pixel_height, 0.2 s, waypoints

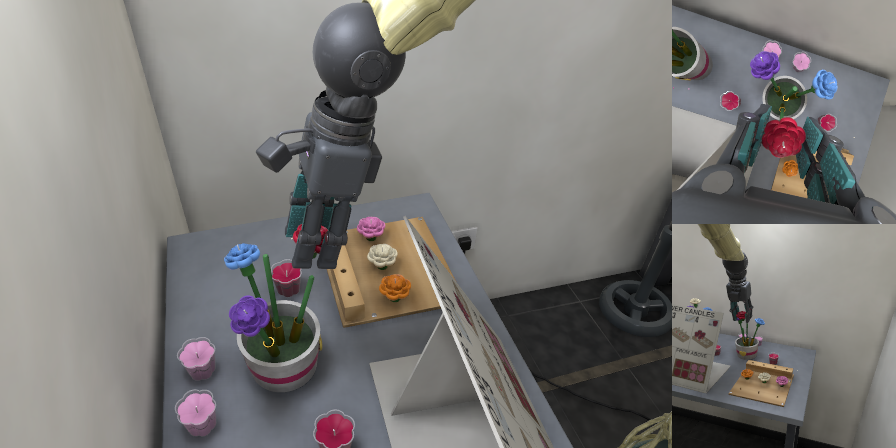R -48 445 493, -26 96 -6, -21 0 98, 44. Camera 671, -3 65 76, 100 4 0

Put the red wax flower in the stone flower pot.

R316248208500500500497
